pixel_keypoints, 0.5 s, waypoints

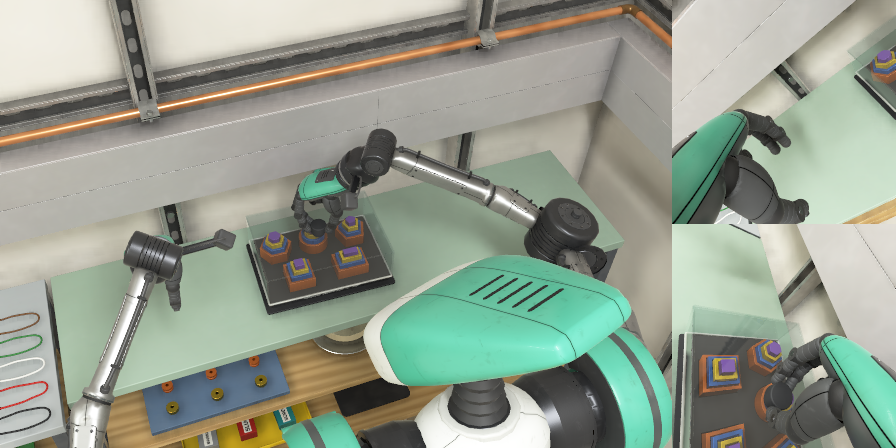R -33 2 1432, 0 69 73, -95 -23 22, 22, tips 15 27 124, 24 63 125, 6 64 125, -10 43 56, -22 42 51. L -268 100 1254, 0 68 73, 34 69 -64, 60, tips 15 -9 125, 24 -84 126, 6 -84 125, -10 -40 66, -22 -40 59. Base. Camera 1975, 0 -69 -73

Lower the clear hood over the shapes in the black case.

R480434504489507505475502503t502517495i498491497m499493497r500500500l501499501 L323516500341620499330562501t500499500i500501500m500499500r500500500l500500500 B500500500
